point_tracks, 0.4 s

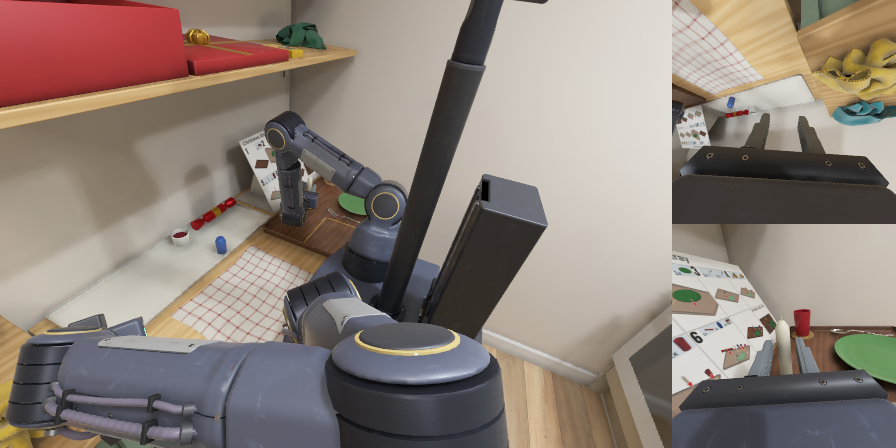R -109 -151 1231, 17 -56 81, 98 19 -8, 32. L -352 184 471, -46 21 86, -82 26 -51, 40. Base. Camera 1472, 11 -80 -58
0: (300.4, 200.6, 1.134)
1: (301.9, 184.6, 1.233)
2: (314.4, 186.8, 1.229)
10: (90.8, 354.1, 0.368)
11: (84.6, 350.3, 0.456)
12: (131.0, 332.8, 0.487)
base: (0.000, 0.000, 0.000)

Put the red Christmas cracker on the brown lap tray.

0: (283.3, 192.9, 1.061)
1: (283.9, 182.7, 1.174)
2: (300.6, 186.9, 1.171)
10: (90.4, 354.8, 0.368)
11: (84.2, 350.9, 0.456)
12: (130.7, 333.4, 0.486)
